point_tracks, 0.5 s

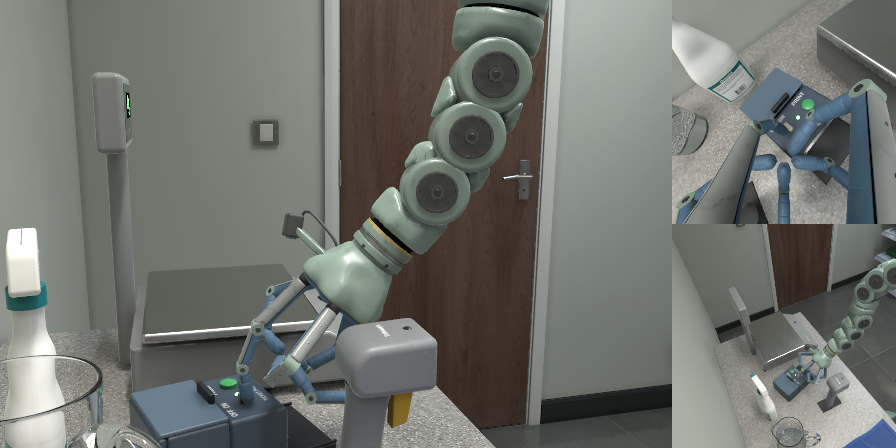R -90 180 700, -65 75 12, 73 59 34, 9, tips 0 0 191, 15 -5 133, 9 13 133, -9 13 133, -15 -5 133. Camera 384, 0 -98 -18
0: (324.1, 309.8, 0.686)
1: (239.8, 385.7, 0.695)
2: (260.8, 399.2, 0.705)
3: (0.000, 0.000, 0.191)
4: (0.015, -0.005, 0.133)
5: (0.009, 0.013, 0.133)
6: (-0.009, 0.013, 0.133)
7: (-0.015, -0.005, 0.133)

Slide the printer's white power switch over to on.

0: (318.7, 288.0, 0.688)
1: (235.0, 363.0, 0.700)
2: (256.2, 376.7, 0.710)
4: (0.015, -0.004, 0.133)
7: (-0.015, -0.004, 0.133)
